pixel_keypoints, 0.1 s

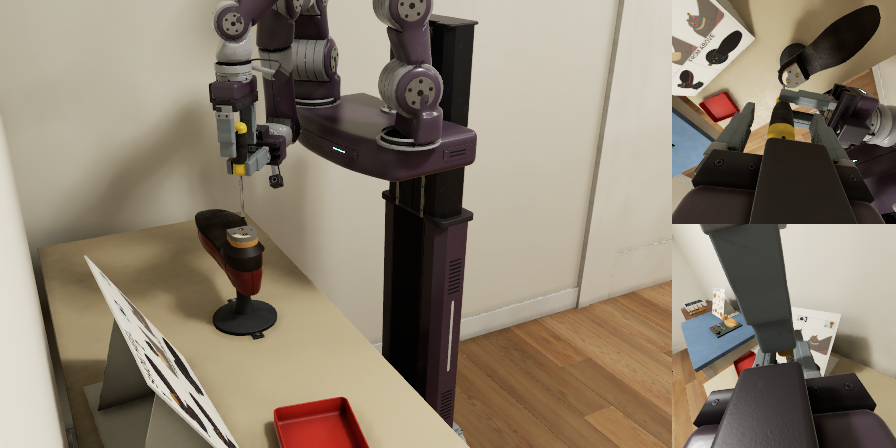R -182 -110 1334, -29 44 -85, -96 -11 27, 27. L -183 -151 1314, 1 92 39, 30 -38 88, 80. Base. Camera 795, -1 -92 -40

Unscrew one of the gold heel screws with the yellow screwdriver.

R428381500410413503399412497 L400282499410372486397385512 B500500500
